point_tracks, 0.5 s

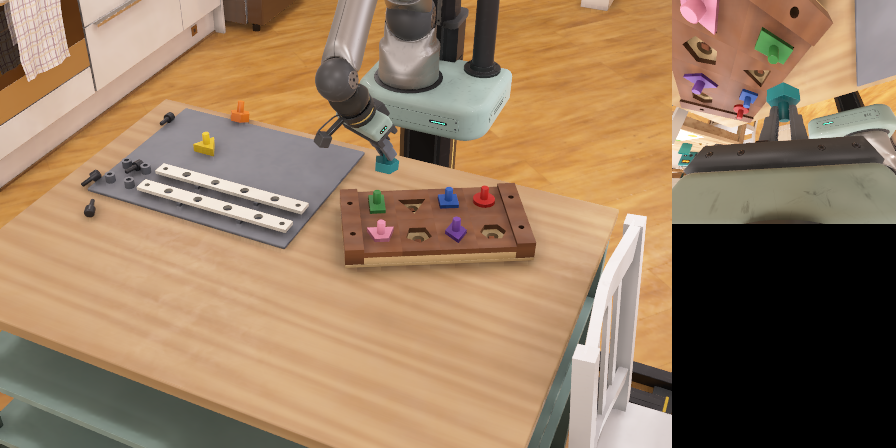R 98 -143 1768, 44 51 74, -62 -43 66, 14. Camera 1098, -1 -80 -60
0: (359.8, 113.7, 1.679)
1: (391.0, 153.5, 1.757)
2: (379.5, 147.0, 1.780)

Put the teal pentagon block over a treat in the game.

0: (378.2, 158.4, 1.622)
1: (413.0, 194.2, 1.699)
2: (407.2, 189.0, 1.714)
